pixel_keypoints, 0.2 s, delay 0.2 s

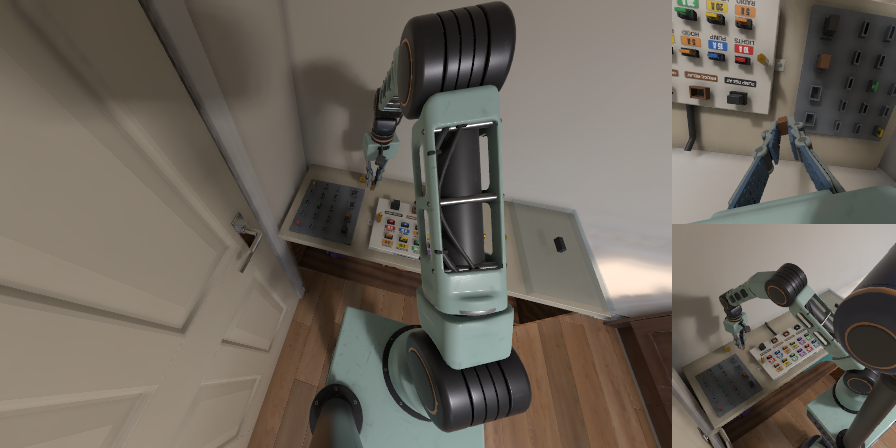R 132 -153 798, 0 53 85, -99 12 -7, 14. Base. Camera 701, 0 -54 -84

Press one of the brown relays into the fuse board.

R572408470564445477561450470 B500500500
